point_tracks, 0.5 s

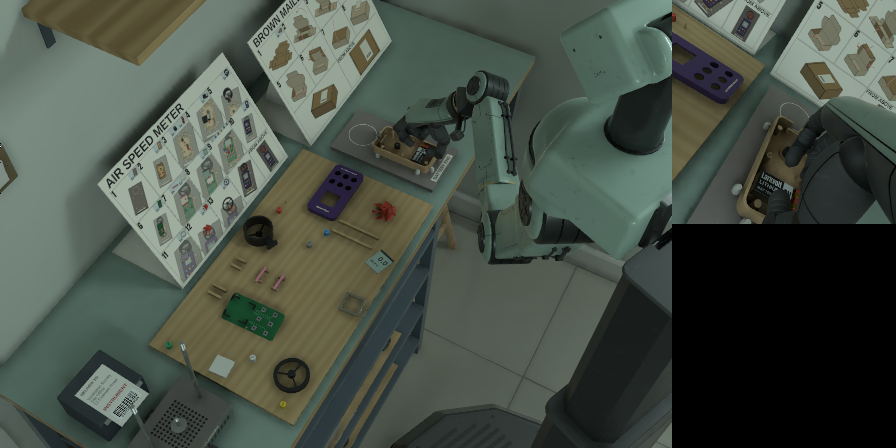R 193 -171 1922, -2 63 78, -83 -44 33, 17, tips 22 31 129, 23 82 130, 8 53 89, -13 48 80. Base. Camera 2288, -1 -59 -81
0: (424.3, 110.6, 1.828)
1: (425.9, 152.2, 1.915)
2: (412.1, 145.7, 1.928)
3: (0.022, 0.031, 0.129)
4: (0.023, 0.082, 0.130)
5: (0.008, 0.053, 0.089)
6: (-0.013, 0.048, 0.080)
base: (0.000, 0.000, 0.000)

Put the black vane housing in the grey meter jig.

0: (425.8, 104.3, 1.819)
1: (427.3, 146.4, 1.906)
2: (413.5, 139.9, 1.918)
4: (0.023, 0.081, 0.131)
6: (-0.013, 0.048, 0.079)
